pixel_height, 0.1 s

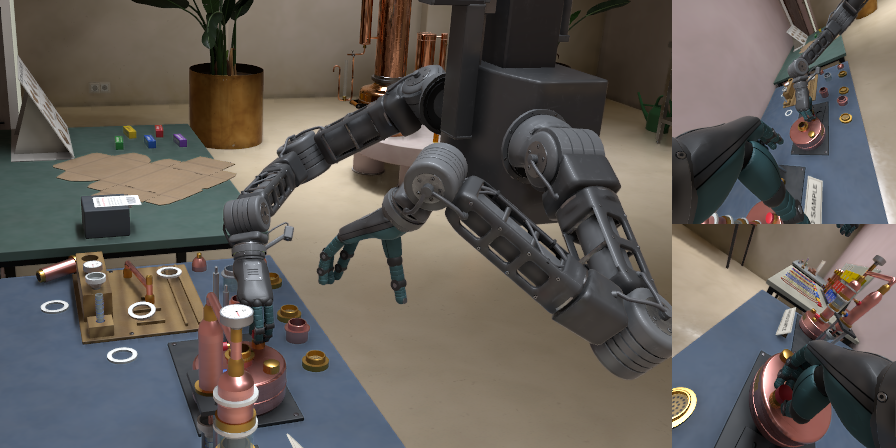R -106 751 1422, 0 100 0, 20 0 -98, 12, tips 4 35 122, 25 59 124, 8 65 125, -10 43 56. L 72 519 1149, 0 100 1, 82 0 -58, 96, tips 15 12 123, 21 -106 124, 4 -106 125, -13 -107 122. Base. Camera 851, 2 35 94, 100 -5 0

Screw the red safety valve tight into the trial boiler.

R258331101499510500488t524530487i496489496m497481492r500500500 L365283332500500500500 B500500500
